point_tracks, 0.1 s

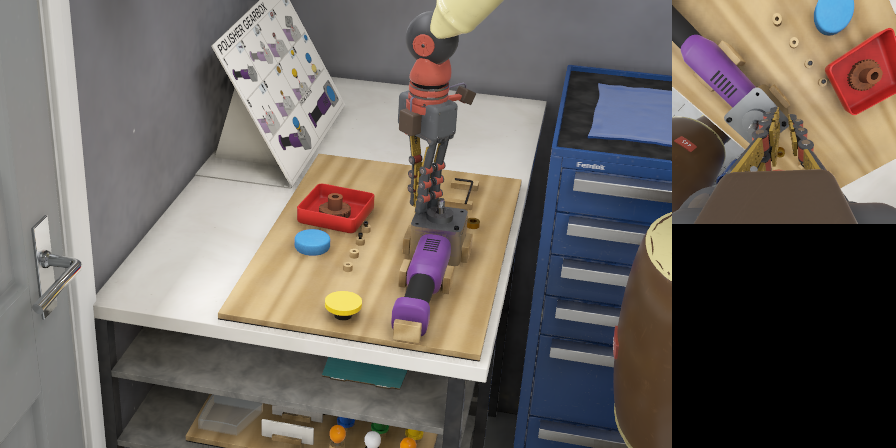R 143 -45 1870, -2 88 47, -61 -39 69, 14. Base. Camera 943, 2 -88 -48
0: (425.2, 130.2, 1.813)
1: (427.8, 200.1, 1.858)
2: (414.1, 192.5, 1.881)
base: (0.000, 0.000, 0.000)

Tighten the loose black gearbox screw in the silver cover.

0: (425.3, 130.5, 1.813)
1: (425.1, 198.9, 1.863)
2: (417.1, 194.3, 1.877)
